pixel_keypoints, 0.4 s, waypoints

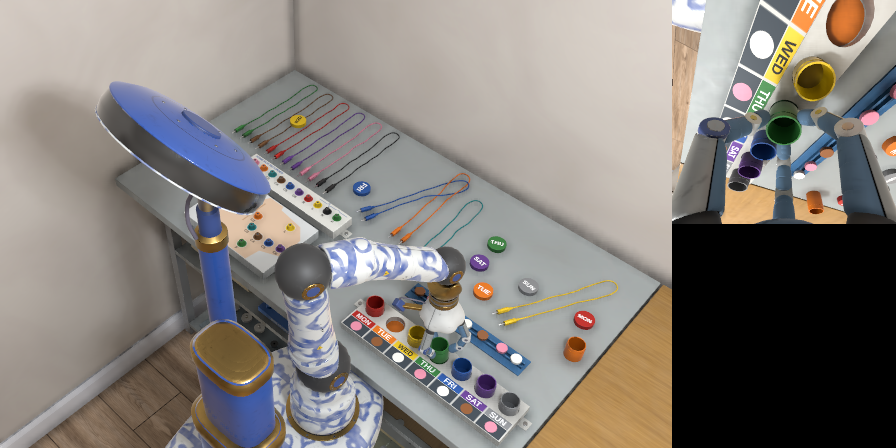R 221 258 1728, 4 71 70, 67 -54 51, 36, tips 0 -26 146, 23 12 146, -23 13 146. Base. Camera 1487, 2 -69 -73

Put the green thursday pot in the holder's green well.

R608630504596691506608674502t500509497i488493495m513493495 B500500500
